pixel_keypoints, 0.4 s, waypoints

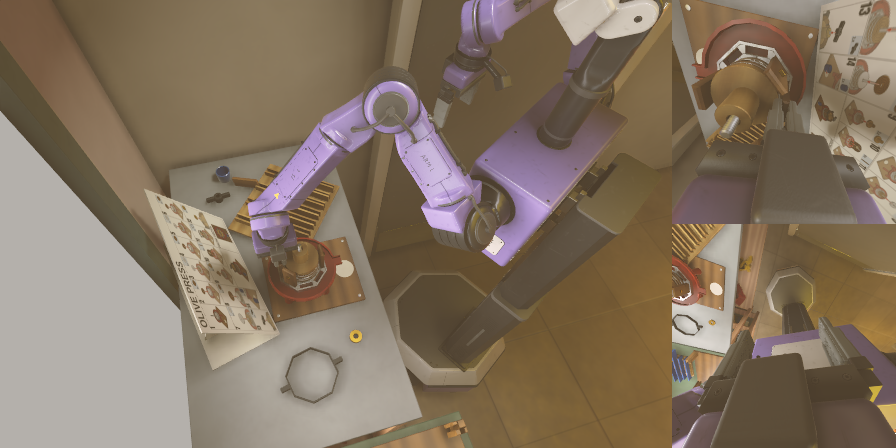R 263 -259 925, -2 52 86, 70 -60 38, 94. L -141 87 1025, -2 51 86, -96 22 -15, 8. Base. Camera 1085, 2 -52 -86

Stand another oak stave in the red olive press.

R631259500 L437516501434554499451548502 B500500500
